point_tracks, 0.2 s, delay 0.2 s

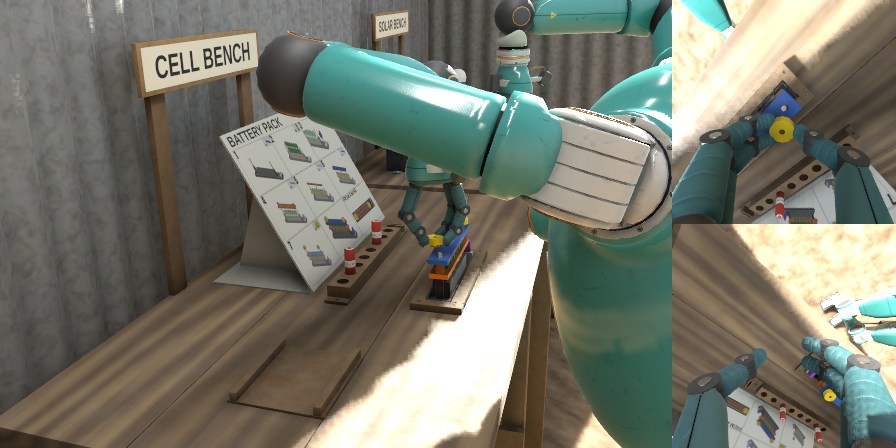R 336 -159 1329, 4 95 32, 36 28 -89, 38, tips 0 -28 145, 12 27 146, -12 27 146. L 154 18 1086, 4 95 32, -93 15 -33, 17, tips 0 17 145, 12 -18 146, -12 -16 146. Base. Camera 1322, -4 -95 -31
0: (511.2, 78.1, 1.291)
1: (500.2, 138.4, 1.354)
2: (517.8, 143.6, 1.303)
3: (0.000, -0.028, 0.145)
4: (0.012, 0.027, 0.146)
5: (-0.012, 0.027, 0.146)
10: (432.7, 160.3, 1.047)
11: (422.2, 236.2, 1.080)
12: (442.6, 232.5, 1.092)
13: (0.000, 0.017, 0.145)
14: (0.012, -0.018, 0.146)
15: (-0.012, -0.016, 0.146)
base: (0.000, 0.000, 0.000)

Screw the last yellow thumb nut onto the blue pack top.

0: (511.2, 78.0, 1.291)
1: (500.2, 138.4, 1.354)
2: (517.8, 143.6, 1.303)
3: (0.000, -0.027, 0.145)
4: (0.012, 0.028, 0.146)
10: (438.0, 164.6, 1.032)
11: (431.9, 240.9, 1.066)
12: (444.1, 238.6, 1.073)
13: (0.000, 0.000, 0.137)
14: (0.012, -0.002, 0.140)
15: (-0.012, -0.002, 0.141)
